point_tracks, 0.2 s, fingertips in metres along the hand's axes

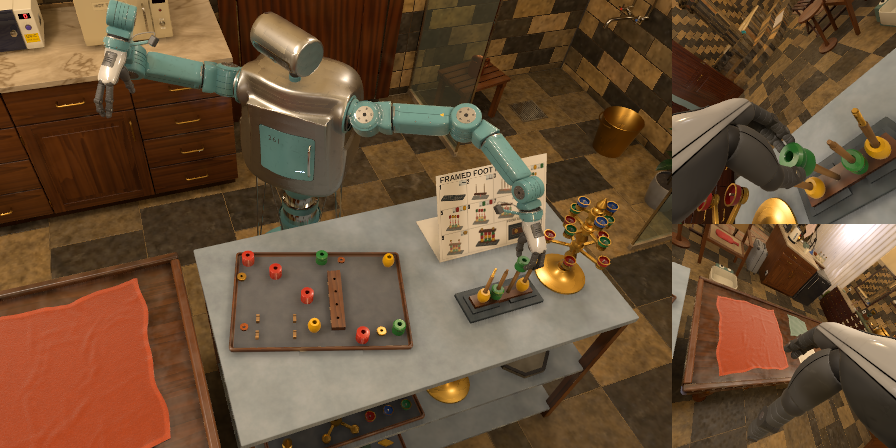R -591 -335 1533, -7 66 75, -35 69 -64, 96, tips 15 -12 123, 21 106 124, 4 106 125. L 562 108 1669, -4 66 75, -39 -70 59, 31, tips 16 -21 125, 24 -67 125, 6 -67 126. Base. Camera 2281, 7 -66 -75
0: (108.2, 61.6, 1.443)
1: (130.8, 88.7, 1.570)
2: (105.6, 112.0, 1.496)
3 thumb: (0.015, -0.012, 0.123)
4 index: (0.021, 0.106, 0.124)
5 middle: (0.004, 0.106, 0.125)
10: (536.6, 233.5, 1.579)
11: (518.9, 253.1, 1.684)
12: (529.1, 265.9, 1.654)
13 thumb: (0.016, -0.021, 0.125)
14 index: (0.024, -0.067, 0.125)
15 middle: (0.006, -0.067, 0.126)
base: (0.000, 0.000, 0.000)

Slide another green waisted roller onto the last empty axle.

0: (108.2, 61.6, 1.443)
1: (130.8, 88.7, 1.570)
2: (105.7, 112.0, 1.496)
10: (532.2, 241.8, 1.604)
11: (516.7, 262.2, 1.706)
12: (523.7, 271.3, 1.684)
13 thumb: (0.017, -0.042, 0.120)
14 index: (0.023, -0.058, 0.123)
15 middle: (0.006, -0.057, 0.122)
